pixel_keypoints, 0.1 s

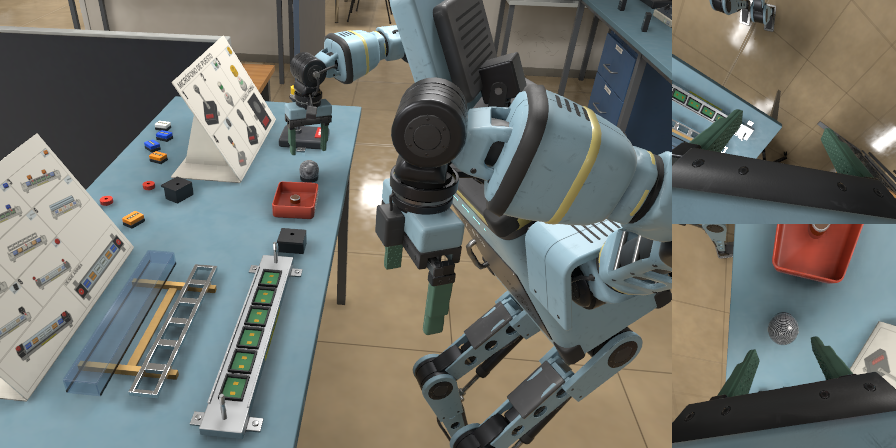R -72 -200 1511, -3 83 55, -94 17 -31, 73. L 88 76 673, -2 84 55, 28 53 -80, 110. Base. Camera 1604, 1 -84 -55

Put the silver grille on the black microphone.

R472330499489391499455398499
